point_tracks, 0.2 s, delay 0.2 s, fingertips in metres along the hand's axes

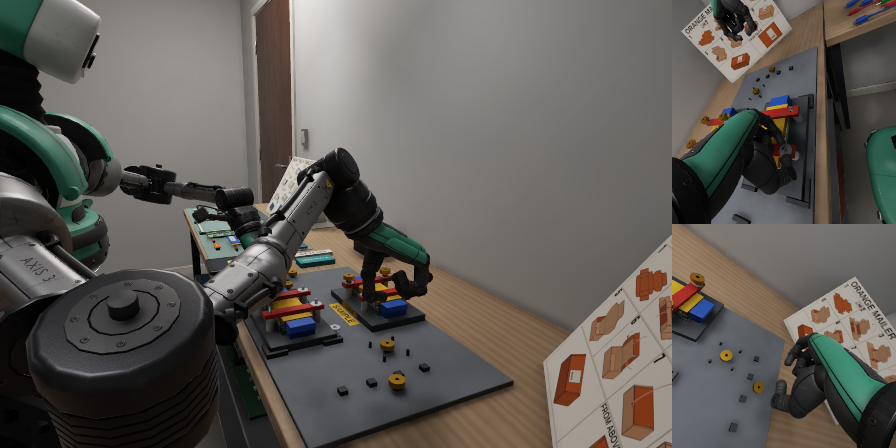R 89 119 602, 1 97 23, 97 -6 24, 13, tips 17 27 106, 18 67 108, 6 44 74, -10 41 66, -21 39 59. L -153 154 827, -6 99 15, -81 -13 57, 8, tips 18 -30 107, 18 -61 108, 7 -44 67, -10 -42 61, -22 -41 55. Base. Camera 400, 1 -97 -23
0: (396.9, 224.3, 0.575)
1: (384.3, 303.8, 0.598)
2: (405.1, 301.4, 0.606)
3 thumb: (0.017, 0.027, 0.106)
4 index: (0.018, 0.067, 0.108)
5 middle: (0.006, 0.044, 0.074)
6 ring: (-0.010, 0.041, 0.066)
7 little: (-0.021, 0.039, 0.059)
10: (262.1, 240.5, 0.810)
11: (255.5, 296.3, 0.835)
12: (265.1, 299.6, 0.820)
13 thumb: (0.018, -0.030, 0.107)
14 index: (0.018, -0.061, 0.108)
15 middle: (0.007, -0.044, 0.067)
16 ring: (-0.010, -0.042, 0.061)
17 little: (-0.022, -0.041, 0.055)
base: (0.000, 0.000, 0.000)

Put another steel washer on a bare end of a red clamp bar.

0: (396.9, 224.3, 0.575)
1: (384.4, 303.8, 0.598)
2: (405.1, 301.4, 0.606)
3 thumb: (0.018, 0.027, 0.106)
4 index: (0.018, 0.067, 0.107)
6 ring: (-0.010, 0.041, 0.065)
10: (262.2, 241.1, 0.810)
11: (254.6, 296.6, 0.837)
12: (266.2, 300.5, 0.818)
13 thumb: (0.018, -0.027, 0.107)
14 index: (0.017, -0.067, 0.108)
15 middle: (0.007, -0.044, 0.070)
16 ring: (-0.010, -0.042, 0.062)
17 little: (-0.022, -0.041, 0.057)
